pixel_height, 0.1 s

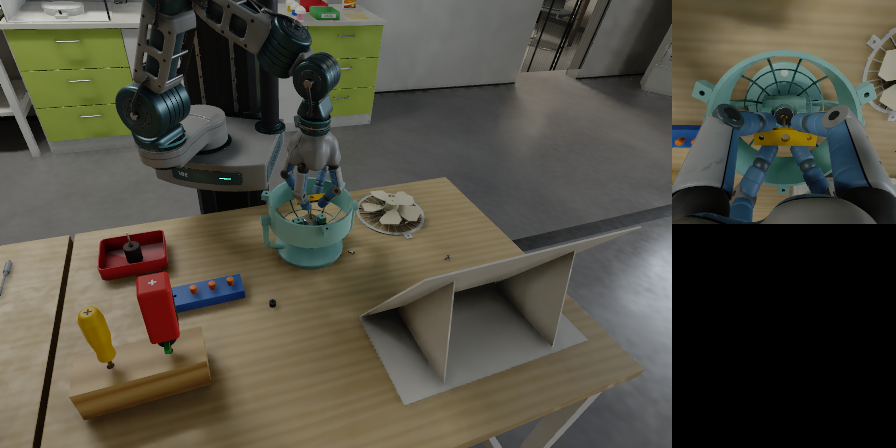R -14 511 724, 0 100 -1, 92 0 -40, 32, tips 0 -26 156, 25 0 157, 0 25 157, -24 0 157. Base. Camera 654, 5 62 78, 100 -8 0

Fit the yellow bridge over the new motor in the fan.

R309205120501499500485t500508497i486498494m499488494r514498493 B500500500
